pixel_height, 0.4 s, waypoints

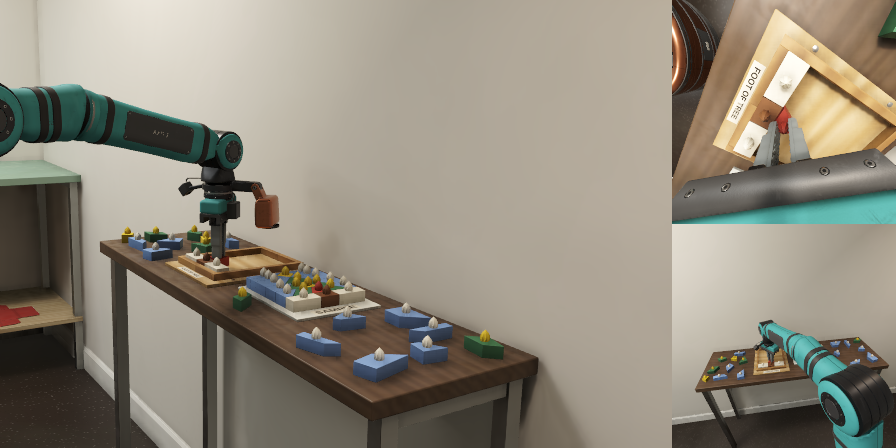R -247 390 1665, 0 100 0, 19 0 98, 14. Camera 437, 0 19 98, 100 -3 0

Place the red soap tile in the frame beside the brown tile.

R217252044500500500494
